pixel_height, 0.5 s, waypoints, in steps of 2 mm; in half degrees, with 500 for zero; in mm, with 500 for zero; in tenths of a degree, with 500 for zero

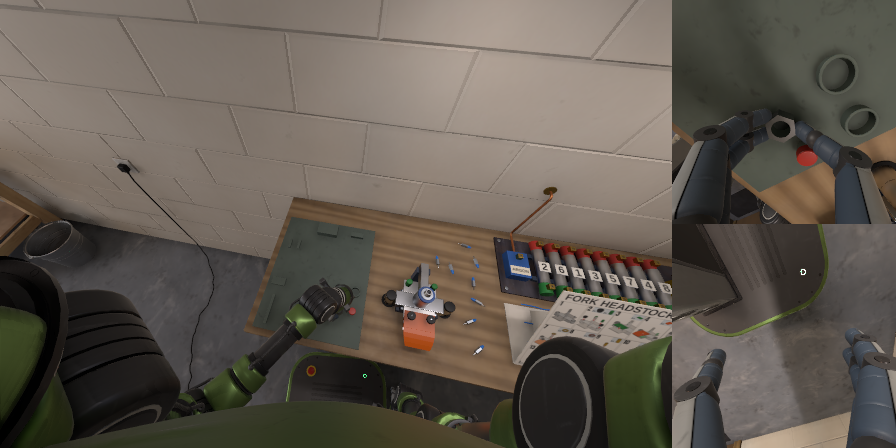R 205 1189 -85, 3 100 8, 37 -9 92, 126, tips 0 -75 146, 12 74 147, -12 74 147. L 11 881 219, 1 100 0, 79 0 62, 24, tips 0 19 145, 12 -22 146, -12 -22 146. Base. Camera 1726, 0 84 54, 100 0 0

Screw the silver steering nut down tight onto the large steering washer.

R390411269500500500500t500500500i500500500 L350302458500522500485t500491497i500507498m500509497 B500500500
